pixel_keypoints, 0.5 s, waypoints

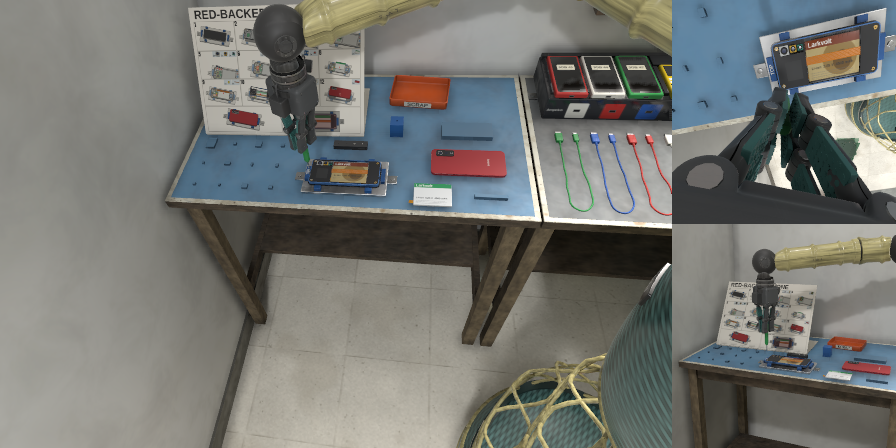R -69 -176 898, 10 59 80, 80 43 -41, 6. Base. Camera 1585, -9 -59 -81

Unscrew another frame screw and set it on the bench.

R458313520463381516472384521 B500500500
